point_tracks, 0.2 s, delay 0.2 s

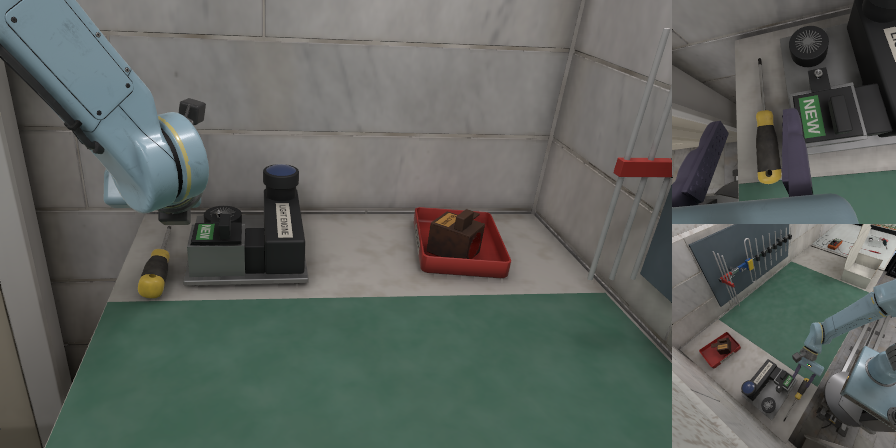R -197 -33 724, -13 14 98, 99 -1 14, 50. Base. Camera 433, 5 -89 -45
0: (168.2, 177.6, 0.607)
1: (155.0, 197.7, 0.720)
2: (210.3, 197.4, 0.729)
base: (0.000, 0.000, 0.000)

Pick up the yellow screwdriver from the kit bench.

0: (156.0, 214.6, 0.624)
1: (143.7, 229.9, 0.736)
2: (198.0, 228.7, 0.746)
